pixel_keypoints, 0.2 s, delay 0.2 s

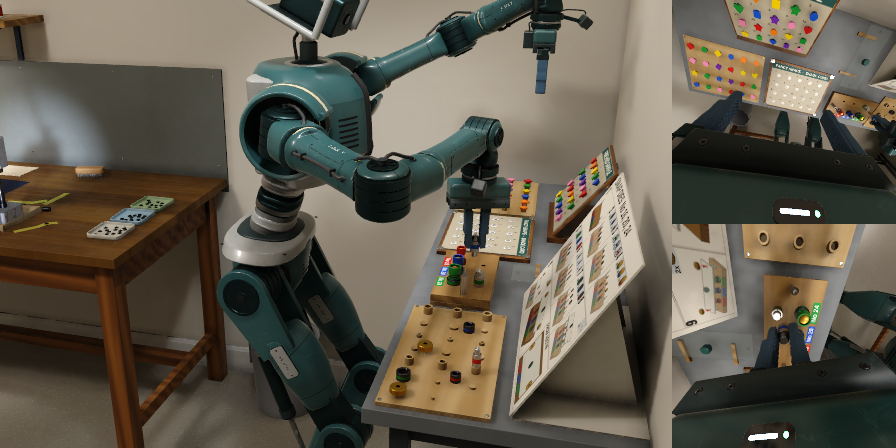R 265 33 1445, 0 94 35, -100 2 -3, 16. L 458 -315 1692, 1 93 36, -26 35 -90, 110. Base. Camera 655, -1 -93 -36

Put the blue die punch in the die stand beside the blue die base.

R648455538651540537637540537 L707207500 B500500500
